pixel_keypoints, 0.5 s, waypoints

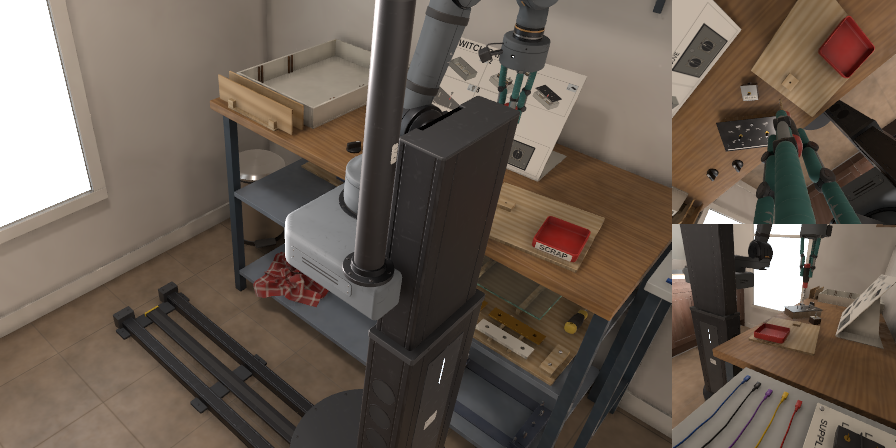R 409 -249 1436, -4 79 61, 73 44 -52, 32. Base. Camera 1745, 5 -80 -60

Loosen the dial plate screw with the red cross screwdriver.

R662256514651325509652330517 B500500500
